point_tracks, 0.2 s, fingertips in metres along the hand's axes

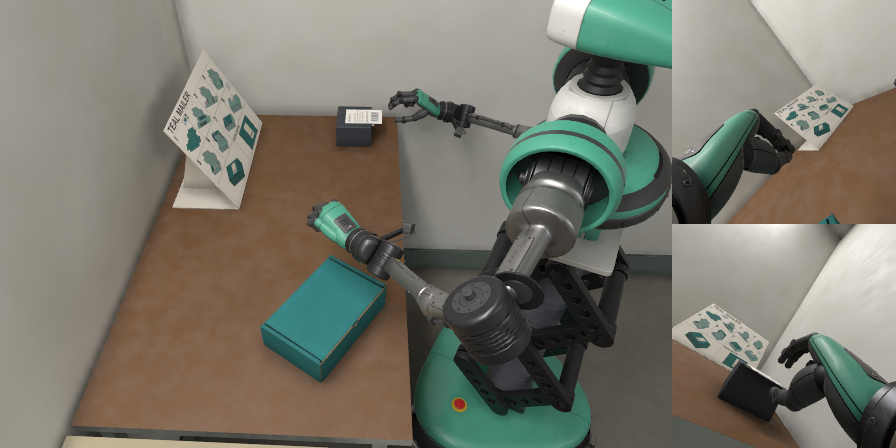R 187 -349 1669, -91 26 32, -41 -66 -63, 39, tips 15 20 124, 23 74 125, 6 74 126, -10 40 66, -21 39 60. L -34 -7 1203, -47 11 88, 48 87 15, 0, tips 14 -42 124, 23 -48 125, 6 -49 125, -10 -40 65, -21 -40 58. Base. Camera 1028, -2 -71 -71
0: (431.8, 98.7, 1.630)
1: (397.8, 118.9, 1.687)
2: (391.4, 103.9, 1.650)
3 thumb: (0.015, 0.020, 0.124)
4 index: (0.023, 0.074, 0.125)
5 middle: (0.006, 0.074, 0.126)
6 ring: (-0.010, 0.040, 0.066)
7 little: (-0.021, 0.039, 0.060)
10: (346.1, 213.5, 1.098)
11: (322.3, 223.8, 1.205)
12: (318.0, 216.1, 1.202)
13 thumb: (0.014, -0.042, 0.124)
14 index: (0.023, -0.048, 0.125)
15 middle: (0.006, -0.049, 0.125)
16 ring: (-0.010, -0.040, 0.065)
17 little: (-0.021, -0.040, 0.058)
base: (0.000, 0.000, 0.000)

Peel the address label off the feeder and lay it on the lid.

0: (423.5, 102.1, 1.639)
1: (389.5, 121.5, 1.694)
2: (383.4, 106.4, 1.657)
13 thumb: (0.016, -0.056, 0.118)
14 index: (0.022, -0.042, 0.122)
15 middle: (0.005, -0.042, 0.121)
16 ring: (-0.010, -0.040, 0.062)
17 little: (-0.020, -0.041, 0.055)
